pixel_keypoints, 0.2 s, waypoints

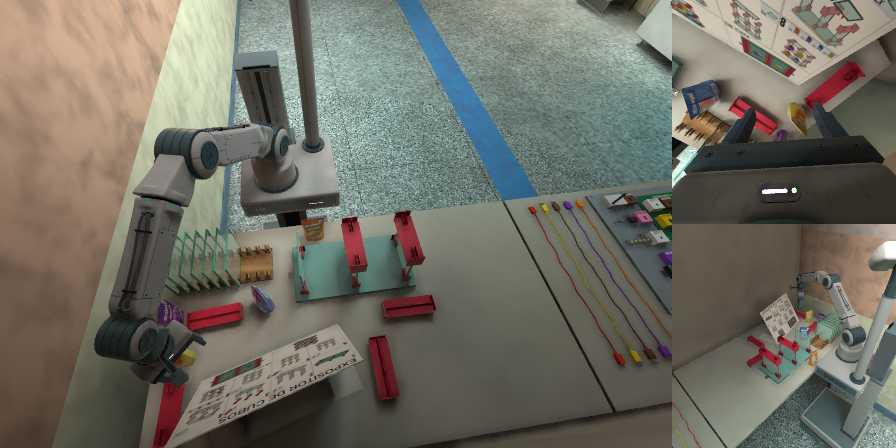R -348 312 698, 2 54 84, -55 71 -44, 82. Base. Camera 1825, -1 -53 -85

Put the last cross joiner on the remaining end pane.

R298710503348703491305752501 B500500500
